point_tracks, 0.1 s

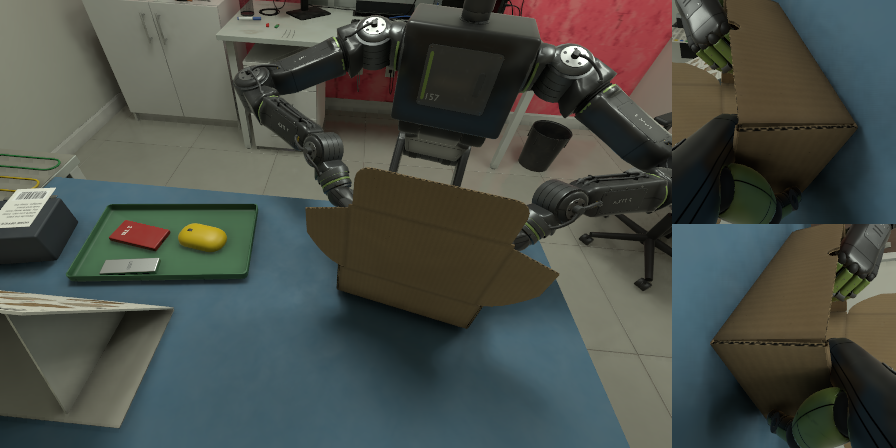R 26 67 674, -25 96 10, 93 27 -25, 5, tips 15 38 123, 21 57 125, 4 59 125, -13 60 122, -27 60 110. L 255 128 630, -19 98 10, 97 20 -10, 6, tips 16 -37 123, 21 -57 124, 4 -59 124, -12 -60 122, -27 -61 109. Base. Camera 1367, 4 -68 -73
0: (363.4, 198.6, 0.662)
1: (341.9, 254.1, 0.677)
2: (353.7, 257.9, 0.671)
3: (0.015, 0.038, 0.123)
4: (0.021, 0.057, 0.125)
5: (0.004, 0.059, 0.125)
6: (-0.013, 0.060, 0.122)
7: (-0.027, 0.060, 0.110)
10: (484.7, 228.8, 0.618)
11: (476.6, 292.2, 0.628)
12: (462.5, 289.1, 0.631)
13: (0.016, -0.037, 0.123)
14: (0.021, -0.057, 0.124)
15: (0.004, -0.059, 0.124)
16: (-0.012, -0.060, 0.122)
17: (-0.027, -0.061, 0.109)
base: (0.000, 0.000, 0.000)

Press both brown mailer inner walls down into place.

0: (363.4, 199.1, 0.662)
1: (343.1, 255.0, 0.678)
2: (352.4, 257.9, 0.672)
3: (0.014, 0.049, 0.120)
4: (0.020, 0.052, 0.123)
5: (0.005, 0.054, 0.123)
6: (-0.013, 0.060, 0.123)
7: (-0.027, 0.059, 0.109)
10: (486.3, 229.3, 0.618)
11: (476.3, 292.4, 0.628)
12: (465.6, 290.0, 0.630)
13: (0.017, -0.045, 0.121)
14: (0.021, -0.053, 0.122)
15: (0.004, -0.056, 0.123)
16: (-0.012, -0.056, 0.121)
17: (-0.028, -0.059, 0.109)
base: (0.000, -0.004, 0.009)
